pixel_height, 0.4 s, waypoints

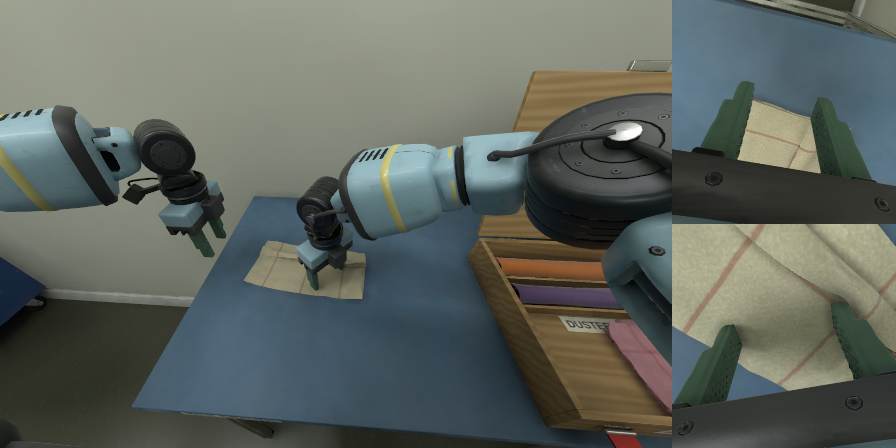R -19 435 310, 1 100 3, 73 -3 69, 69. L -262 350 332, 0 100 -1, 8 1 100, 44. Base. Head 5 42. Camera 450, 0 67 74, 100 0 0

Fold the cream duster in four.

R331271013500500499519 L213241099 B500500500 E500500
